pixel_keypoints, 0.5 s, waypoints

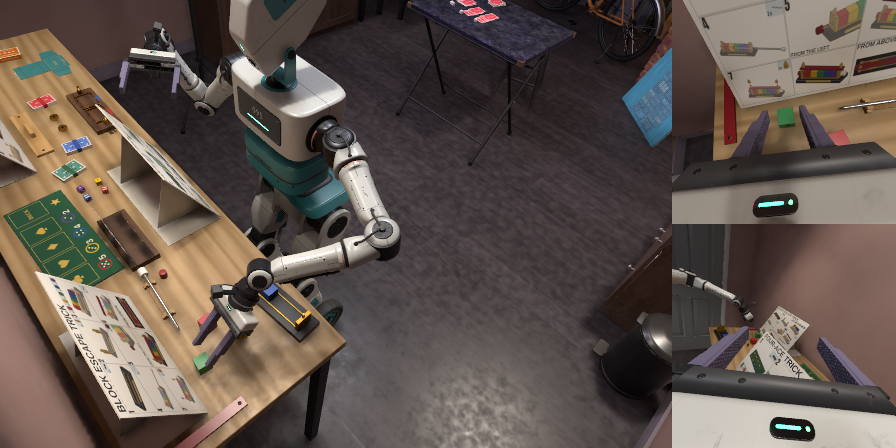R -541 -384 1351, 12 81 -58, -97 -3 -25, 128. L -326 316 1165, -57 77 28, -61 -63 47, 56. Base. Camera 1192, 8 -65 -76

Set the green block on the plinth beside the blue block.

R317263500 L390652523359685522373720523 B500500500
